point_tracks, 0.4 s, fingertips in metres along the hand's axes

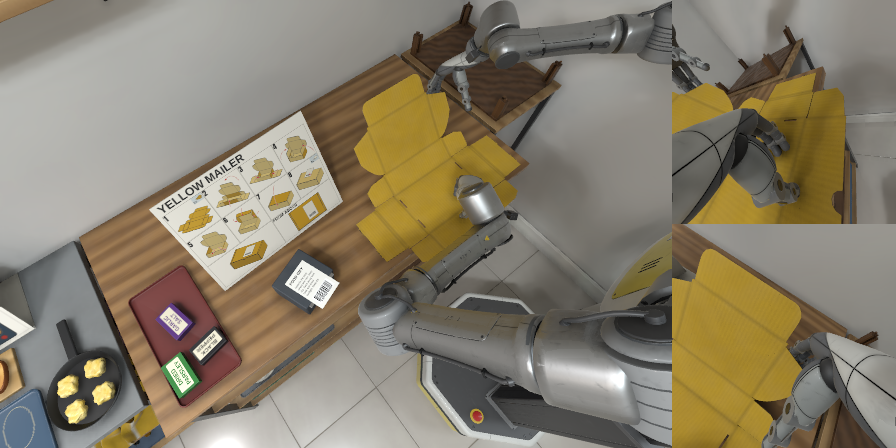R 323 -350 992, 14 73 67, -63 -46 63, 104, tips 9 -10 133, 25 118 132, 6 112 135, -11 113 132. L 373 -56 1001, 5 42 90, -22 89 -40, 49, tips 13 -18 134, 24 -83 135, 7 -83 135, -11 -83 131. Base. Camera 916, -5 -43 -90
0: (451.1, 57.3, 0.912)
1: (466.1, 106.6, 0.953)
2: (430.2, 96.3, 1.031)
3 thumb: (0.009, -0.010, 0.133)
4 index: (0.025, 0.118, 0.132)
5 middle: (0.006, 0.112, 0.135)
6 ring: (-0.011, 0.113, 0.132)
10: (477.2, 181.6, 0.892)
11: (463.0, 214.0, 0.987)
12: (464.7, 193.5, 1.015)
13 thumb: (0.013, -0.018, 0.134)
14 index: (0.024, -0.083, 0.135)
15 middle: (0.007, -0.083, 0.135)
16 ring: (-0.011, -0.083, 0.131)
base: (0.000, 0.000, 0.000)

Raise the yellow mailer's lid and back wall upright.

0: (467.1, 57.6, 0.886)
1: (481.5, 106.1, 0.944)
2: (439.1, 97.5, 1.000)
4 index: (0.025, 0.103, 0.137)
10: (474.4, 183.9, 0.902)
11: (460.6, 215.4, 0.997)
12: (462.2, 196.0, 1.024)
13 thumb: (0.014, -0.023, 0.134)
14 index: (0.025, -0.083, 0.136)
15 middle: (0.006, -0.086, 0.137)
16 ring: (-0.011, -0.084, 0.131)
